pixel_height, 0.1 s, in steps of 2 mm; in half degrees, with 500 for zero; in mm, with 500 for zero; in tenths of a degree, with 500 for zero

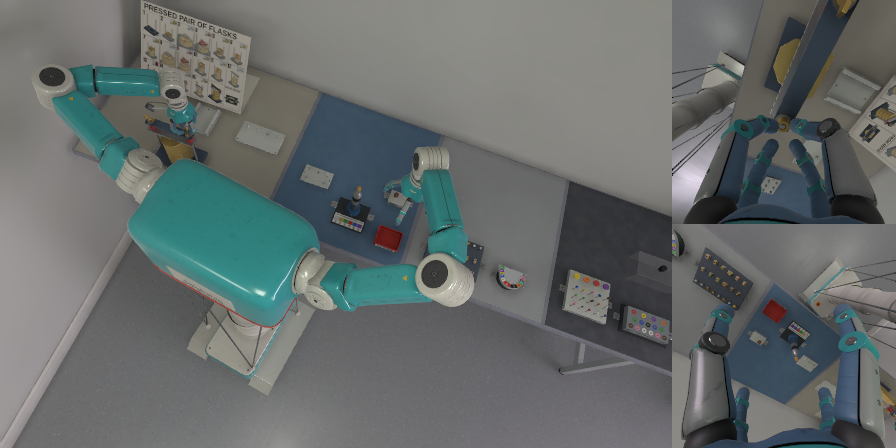R 308 1137 550, 0 100 0, -88 0 47, 126, tips 0 -73 123, 72 0 123, 0 72 123, -72 0 123. L -362 1339 879, 0 100 -2, -75 1 66, 22, tips 0 18 123, 17 0 123, 0 -18 124, -17 0 123. Base. Camera 2419, 9 92 38, 100 -10 0

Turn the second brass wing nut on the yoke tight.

R408200641i500500500r500500500 L186129534500500500499t500500499i500500501m500501500r500500500 B500500500
